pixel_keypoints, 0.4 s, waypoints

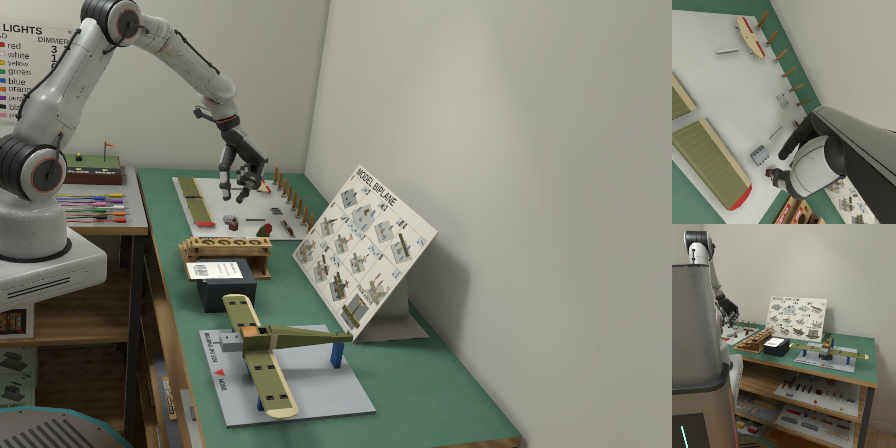R -283 -79 1929, -22 98 -2, 75 18 63, 7, tips 22 45 176, 22 86 177, 9 62 104, -14 57 93, -30 56 84. Base. Camera 793, 16 -91 -38

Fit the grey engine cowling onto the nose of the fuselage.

R410400510396456491403463499t500499501i500504501m500500501r500500501l500500501 B500500500
